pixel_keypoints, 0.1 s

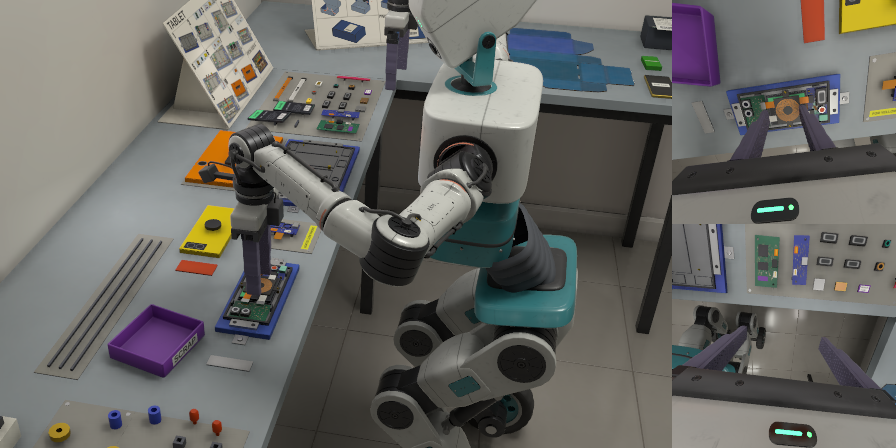R 150 -370 2002, -2 84 54, 26 -52 82, 128. L -137 95 1438, -1 85 53, 20 -52 83, 53. Base. Camera 1726, 2 -84 -54

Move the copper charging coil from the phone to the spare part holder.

R562206500 L420498508429564508418600509 B500500500
